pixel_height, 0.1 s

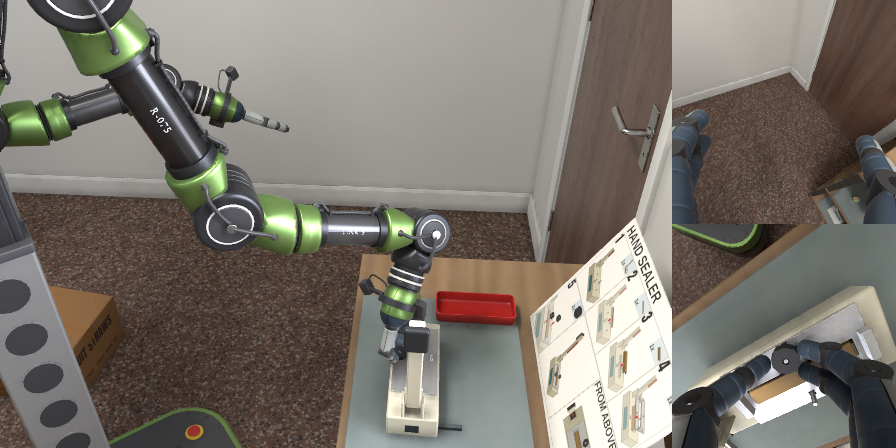R 84 922 851, 0 100 -1, 55 1 84, 23, tips 0 -20 145, 12 20 146, -12 19 146. L -198 709 1350, 52 57 63, 77 0 -63, 126, tips 0 75 145, 12 -74 147, -12 -74 147. Base. Camera 1010, -2 60 80, 100 3 0

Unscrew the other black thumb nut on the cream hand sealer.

R398348088501499500495t500502501i500496500m500497501 L257117301500500500500i500500500 B500500500
